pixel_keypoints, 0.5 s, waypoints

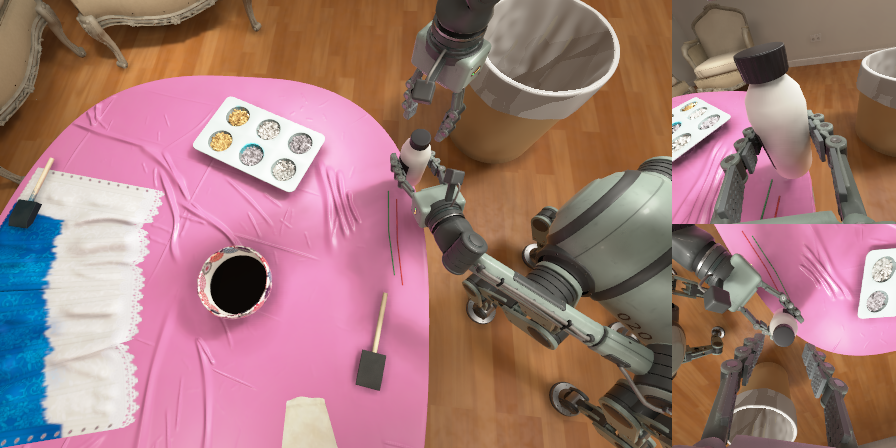R 154 -178 574, 4 34 94, -72 -64 26, 56. L 158 -137 712, -22 -76 61, 97 -24 5, 55. Camera 732, -4 -34 -94

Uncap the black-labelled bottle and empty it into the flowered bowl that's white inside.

R601295585599382572570350566 L596462499588396499558407500
